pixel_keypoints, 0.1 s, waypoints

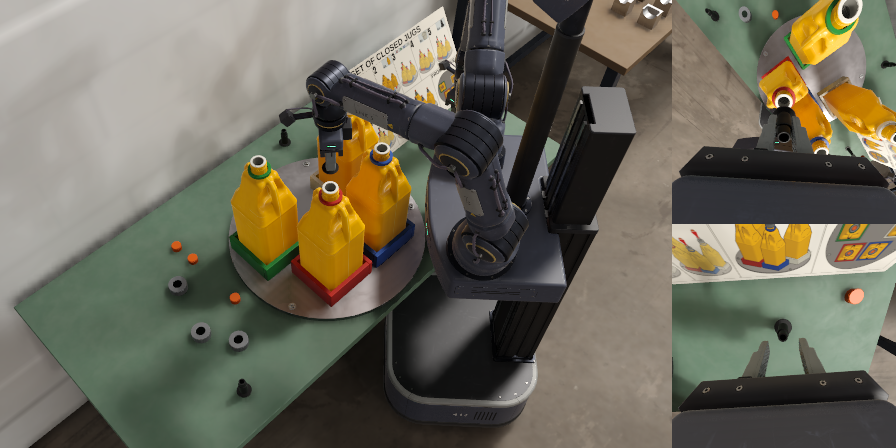R 370 -324 2121, 0 58 81, 69 -59 42, 42. L -12 -138 1528, 1 58 81, -7 -81 58, 20. Base. Camera 1620, 0 -58 -81

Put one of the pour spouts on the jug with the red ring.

R624310516 L493367522493417517494427525 B500500501
